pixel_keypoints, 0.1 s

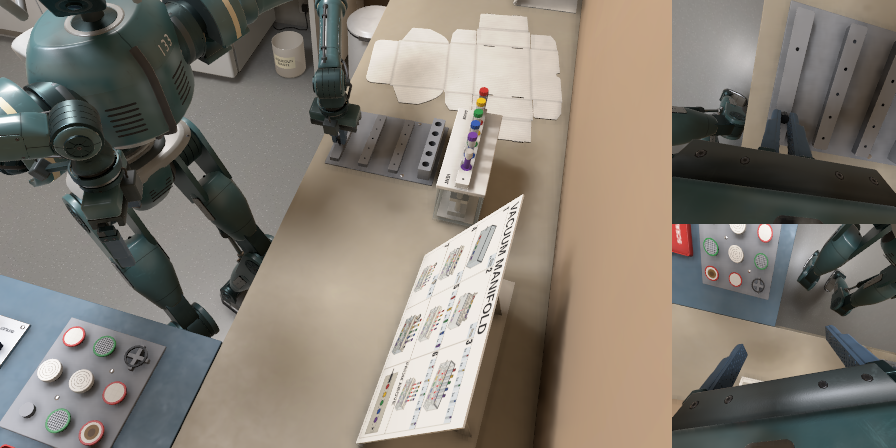R -327 8 876, 3 62 79, -15 -78 61, 110. L 9 -213 1362, 10 41 90, 95 23 -22, 11. Base. Camera 992, -4 -61 -79

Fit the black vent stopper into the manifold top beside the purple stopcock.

R266429500 L504321475513367478506365476 B500500500
